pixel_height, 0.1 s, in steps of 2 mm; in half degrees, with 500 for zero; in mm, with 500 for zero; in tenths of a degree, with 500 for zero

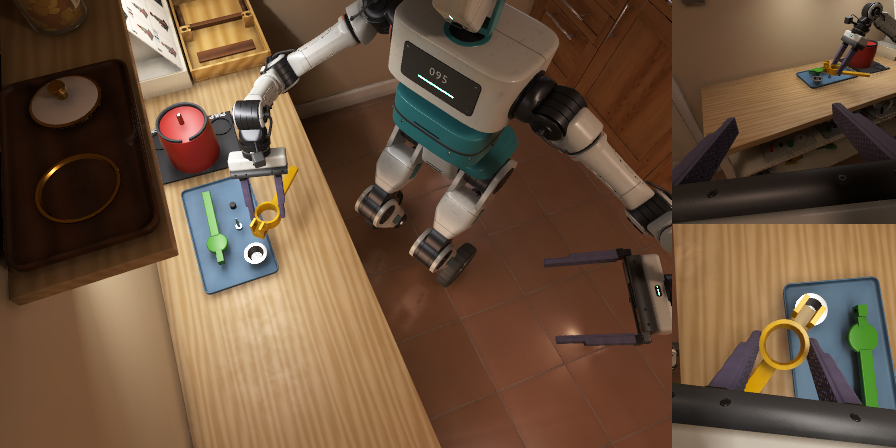R -171 996 572, 6 91 -41, -99 1 -11, 61. L 395 803 279, -93 35 5, 1 -12 99, 128. Base. Camera 1875, 0 88 48, 100 0 0

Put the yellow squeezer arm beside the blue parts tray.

R269235435499513501490 L556299536500500500500 B500500500
